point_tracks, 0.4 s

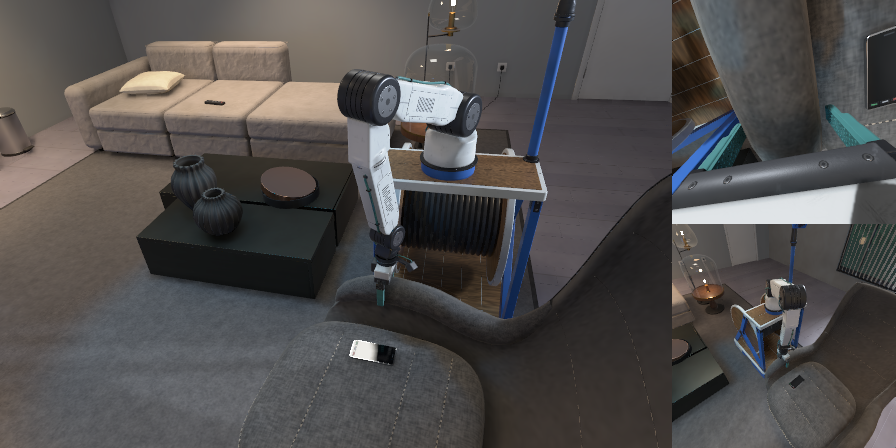R 161 211 1364, 5 82 57, -35 55 -76, 110. Camera 1491, -5 -82 -57
0: (385.5, 259.8, 1.296)
1: (389.8, 275.6, 1.413)
2: (379.2, 302.3, 1.315)

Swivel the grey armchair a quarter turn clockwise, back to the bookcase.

0: (385.4, 259.8, 1.296)
1: (388.2, 279.5, 1.398)
2: (380.9, 298.0, 1.330)
